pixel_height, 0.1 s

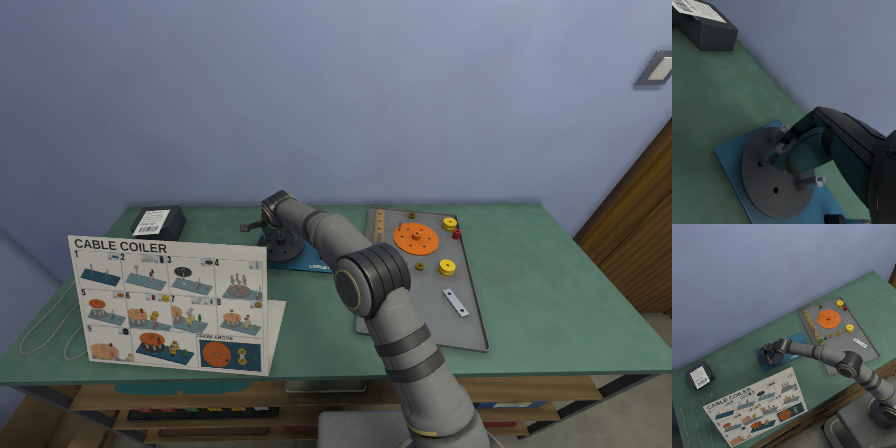R -199 579 576, -16 99 -5, -28 0 96, 4, tips 13 26 104, 14 49 106, 6 38 53. Base. Camera 676, 0 68 74, 100 0 0

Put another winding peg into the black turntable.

R267236093497500499496t502512497i502489496m500500500 B500500500
